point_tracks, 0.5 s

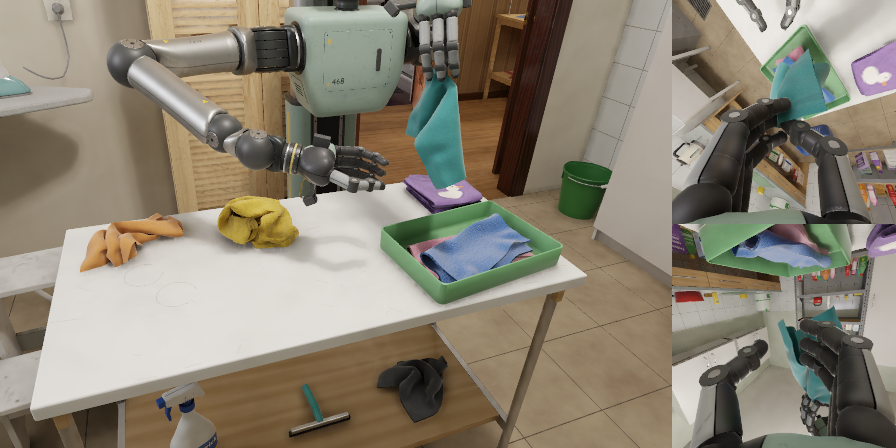R 77 -88 916, 97 22 2, 10 -51 85, 37, tips 0 -28 145, 23 26 147, 0 26 147, -23 26 147. L 190 -274 861, 9 97 22, 32 -24 92, 0, tips 0 5 143, 23 -2 144, 0 -13 148, -23 -1 144. Base. Camera 1374, 3 -86 -51
0: (313.9, 162.6, 0.914)
1: (374.8, 183.4, 0.892)
2: (375.7, 170.6, 0.940)
3: (0.000, -0.028, 0.145)
4: (0.023, 0.026, 0.147)
5: (0.000, 0.026, 0.147)
6: (-0.023, 0.026, 0.147)
10: (438.3, -2.0, 0.835)
11: (441.9, 70.2, 0.870)
12: (440.6, 69.6, 0.852)
13: (0.000, 0.005, 0.143)
14: (0.023, -0.002, 0.144)
15: (0.000, -0.013, 0.148)
16: (-0.023, -0.001, 0.144)
base: (0.000, 0.000, 0.000)

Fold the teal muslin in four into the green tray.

0: (313.8, 162.7, 0.914)
1: (374.7, 183.6, 0.893)
2: (375.6, 170.8, 0.940)
3: (0.000, -0.029, 0.145)
4: (0.023, 0.027, 0.147)
5: (0.000, 0.027, 0.147)
6: (-0.023, 0.027, 0.147)
10: (438.2, -1.8, 0.835)
11: (441.8, 70.5, 0.871)
12: (440.5, 69.9, 0.852)
13: (0.000, -0.003, 0.140)
14: (0.023, -0.001, 0.144)
15: (0.000, -0.002, 0.144)
base: (0.000, 0.000, 0.001)
